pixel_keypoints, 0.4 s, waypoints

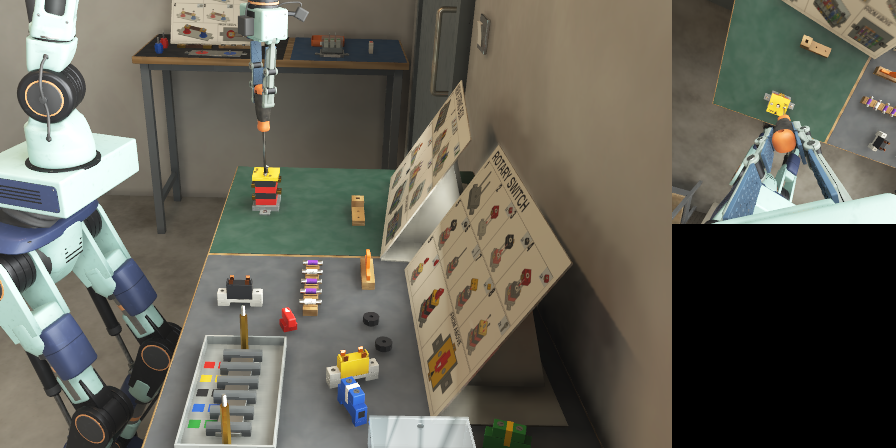R -155 -274 1459, -5 89 44, 58 39 -71, 31. Base. Camera 681, 2 -89 -45

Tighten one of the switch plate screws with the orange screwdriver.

R427223499430304501423312502 B500501500
